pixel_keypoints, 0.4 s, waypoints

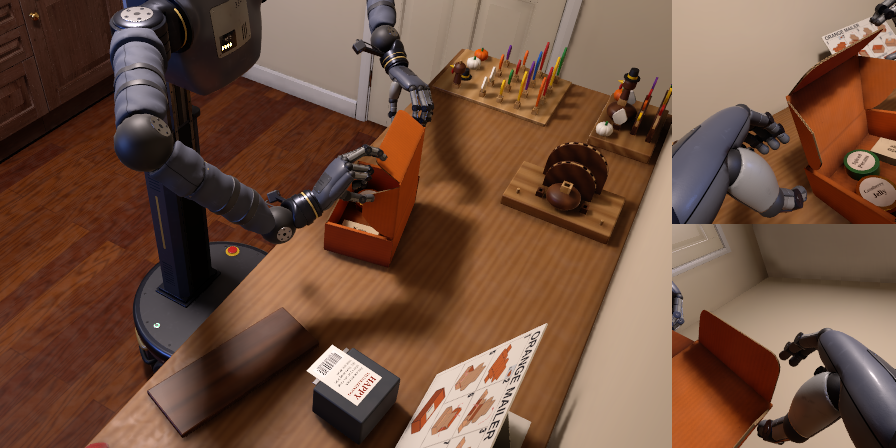R 76 -95 1384, 89 2 46, 21 -91 -36, 74, tips 15 2 124, 24 91 125, 6 92 125, -10 40 66, -21 39 60. L 165 -244 1640, -6 98 16, -63 -16 76, 54, tips 15 -12 124, 21 -81 125, 4 -81 125, -12 -82 122, -28 -84 110. Base. Camera 1118, 6 -73 -68

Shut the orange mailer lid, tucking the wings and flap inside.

R486426497535461497545399499t500501500i500500500m500500500r500500499l500500500 L595277482571347485592357486t500500500i500500500m500500500r500500500l500500500 B500500500
